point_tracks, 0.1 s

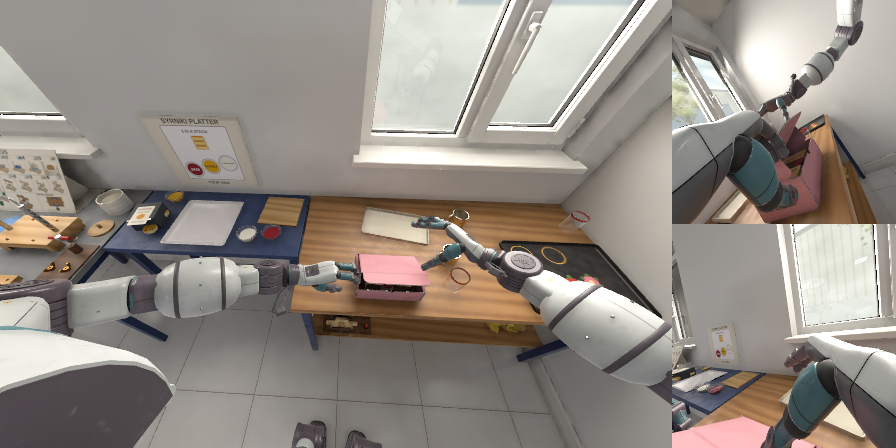R 280 67 732, -75 26 60, -8 -95 30, 119, tips 21 -14 152, 30 128 154, 5 130 155. L 32 198 744, 62 42 66, -75 55 37, 49, tips 21 -23 154, 30 -91 154, 6 -93 155. Base. Head 11 48. Camera 803, 0 -66 -75
0: (460.8, 235.3, 0.660)
1: (425.0, 264.9, 0.711)
2: (416.6, 223.3, 0.753)
3: (0.021, -0.014, 0.152)
4: (0.030, 0.128, 0.154)
5: (0.005, 0.130, 0.155)
10: (320.6, 272.9, 0.664)
11: (336.8, 287.2, 0.757)
12: (352.8, 277.9, 0.731)
13: (0.021, -0.023, 0.154)
14: (0.030, -0.091, 0.154)
15: (0.006, -0.093, 0.155)
base: (0.000, 0.000, 0.000)
head: (0.184, 0.844)

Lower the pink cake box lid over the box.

0: (455.7, 233.8, 0.665)
1: (420.1, 263.5, 0.711)
2: (413.2, 223.1, 0.764)
4: (0.030, 0.130, 0.154)
10: (315.6, 276.2, 0.648)
11: (332.8, 292.1, 0.737)
12: (349.1, 282.2, 0.713)
14: (0.030, -0.093, 0.154)
15: (0.006, -0.092, 0.154)
